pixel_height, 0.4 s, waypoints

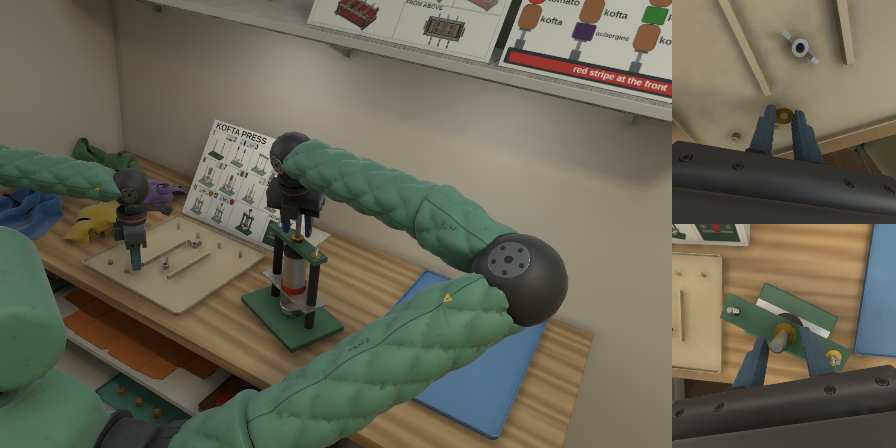R -20 596 1043, 9 94 33, 97 0 -25, 38. L -418 809 1171, 0 100 0, 40 0 -91, 20. Base. Camera 843, 5 48 87, 99 -11 0

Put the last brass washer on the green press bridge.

R310234273500501500522 L157244105500498500499 B500500500
